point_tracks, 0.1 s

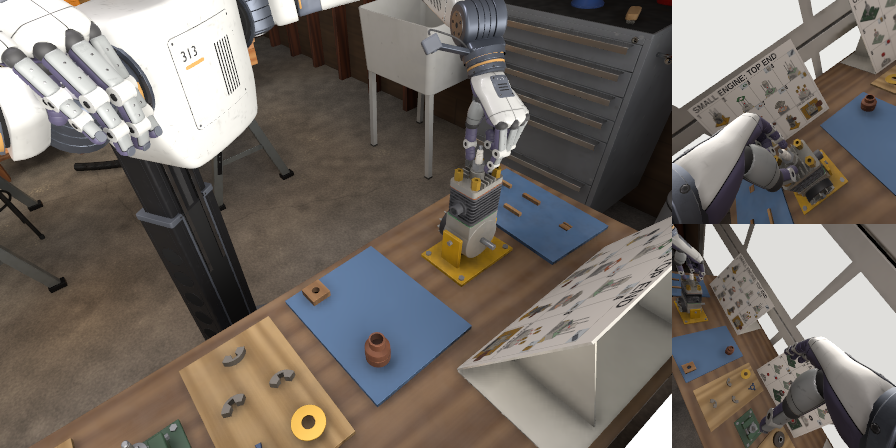R -220 -96 402, 11 74 66, 91 20 -37, 96, tips 15 -12 123, 21 106 124, 4 106 125, -13 107 122, -28 104 102. L 246 -110 739, -8 80 60, -44 -57 70, 17, tips 15 -24 124, 15 -70 125, 6 -43 74, -9 -40 65, -21 -39 58. Base. Camera 668, -10 -74 -67
0: (22.0, -25.2, 0.322)
1: (56.0, 113.0, 0.423)
2: (144.3, 127.4, 0.380)
3: (0.015, -0.012, 0.123)
4: (0.021, 0.106, 0.124)
5: (0.004, 0.106, 0.125)
6: (-0.013, 0.107, 0.122)
7: (-0.028, 0.104, 0.102)
10: (500.9, 89.4, 0.667)
11: (471.9, 153.4, 0.752)
12: (486.6, 163.6, 0.726)
13: (0.015, -0.024, 0.124)
14: (0.015, -0.070, 0.125)
15: (0.006, -0.043, 0.074)
16: (-0.009, -0.040, 0.065)
17: (-0.021, -0.039, 0.058)
base: (0.000, 0.000, 0.000)

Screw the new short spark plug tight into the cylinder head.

0: (21.6, -25.2, 0.322)
1: (55.7, 113.0, 0.423)
2: (144.0, 127.3, 0.380)
10: (499.4, 90.9, 0.671)
11: (472.7, 156.4, 0.751)
12: (485.2, 163.6, 0.732)
13: (0.016, -0.033, 0.123)
14: (0.016, -0.061, 0.123)
15: (0.006, -0.044, 0.074)
16: (-0.010, -0.040, 0.065)
